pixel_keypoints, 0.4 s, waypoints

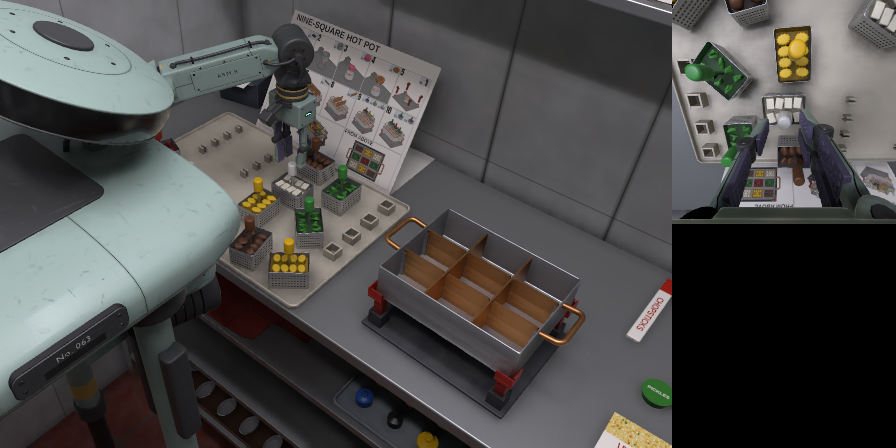R -91 -144 1388, -4 74 67, -76 -45 46, 38. Base. Camera 945, 4 -75 -66

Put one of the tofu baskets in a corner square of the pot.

R456345517466425516446407516 B500500500
